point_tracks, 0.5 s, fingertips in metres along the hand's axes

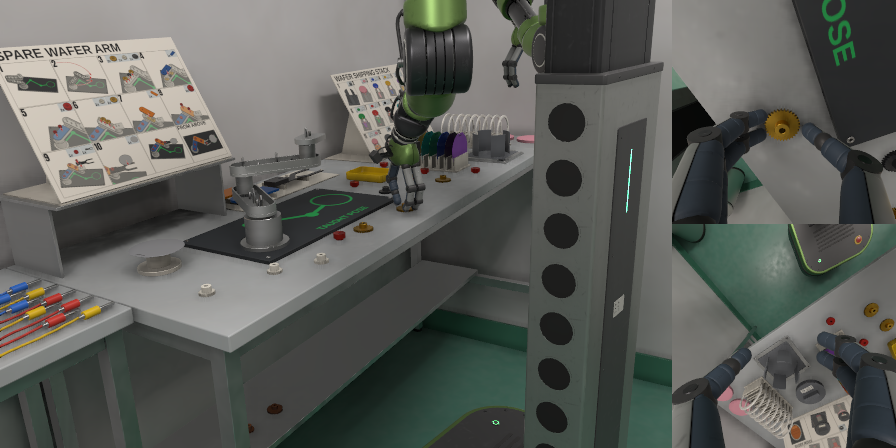R 508 -385 1675, 7 95 31, -91 19 -38, 72, tips 0 -45 146, 12 44 147, -12 44 147. L 154 -51 1424, 6 95 30, -43 -24 87, 38, tips 0 28 145, 12 -27 147, -12 -27 147. Base. Camera 403, -6 -95 -30
0: (526.8, 31.5, 1.639)
1: (539.1, 76.8, 1.693)
2: (511.8, 80.2, 1.658)
3 thumb: (0.000, -0.045, 0.146)
4 index: (0.012, 0.044, 0.147)
5 middle: (-0.012, 0.044, 0.147)
10: (401.6, 148.0, 1.388)
11: (396.5, 197.7, 1.449)
12: (409.8, 203.2, 1.398)
13 thumb: (0.000, 0.028, 0.145)
14 index: (0.012, -0.027, 0.147)
15 middle: (-0.012, -0.027, 0.147)
base: (0.000, 0.000, 0.000)

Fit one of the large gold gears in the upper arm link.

0: (526.8, 31.5, 1.639)
1: (539.2, 76.8, 1.693)
2: (511.8, 80.2, 1.658)
4 index: (0.012, 0.045, 0.146)
10: (402.0, 150.6, 1.389)
11: (396.3, 200.0, 1.451)
12: (409.9, 205.9, 1.399)
13 thumb: (0.000, 0.029, 0.145)
14 index: (0.012, -0.027, 0.146)
15 middle: (-0.012, -0.027, 0.146)
